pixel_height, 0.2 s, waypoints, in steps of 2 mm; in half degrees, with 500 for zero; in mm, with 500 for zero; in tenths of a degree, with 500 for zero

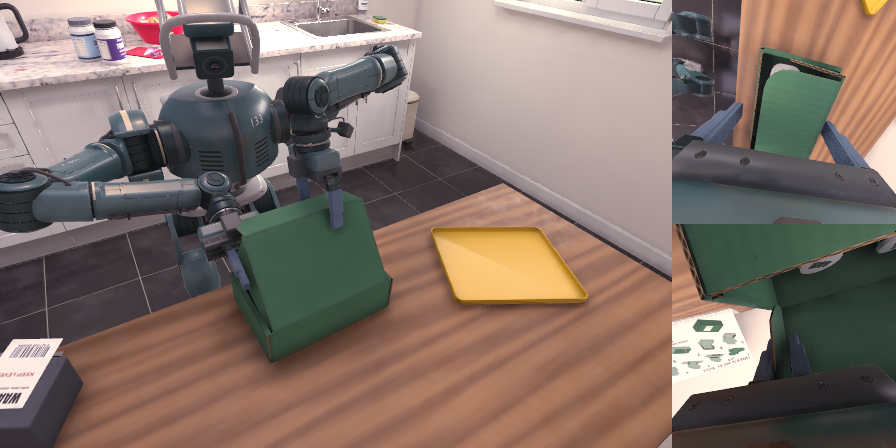R -125 493 483, 47 28 -84, 88 -4 48, 16. L -15 442 615, 13 97 -19, 51 -23 -83, 110. Base. Camera 1473, 2 61 79, 100 -3 0

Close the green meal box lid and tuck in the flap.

R252277490500500500506 L319210515501500500499 B500500500
